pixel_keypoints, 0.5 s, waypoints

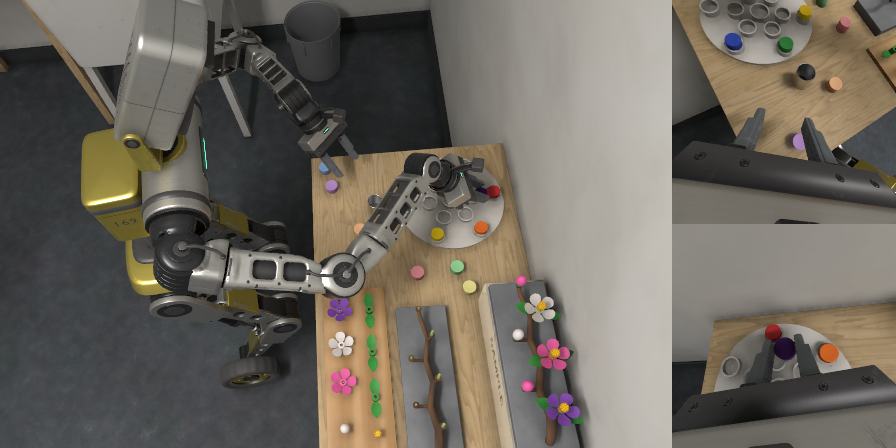R 333 -75 1341, 74 19 65, 18 87 -46, 29. L 23 -145 1406, 56 67 49, -60 73 -31, 52. Base. Camera 2066, -8 -45 -89

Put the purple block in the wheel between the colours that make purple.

R600386539625390540633409543 L459344528478414527495385526 B499500500
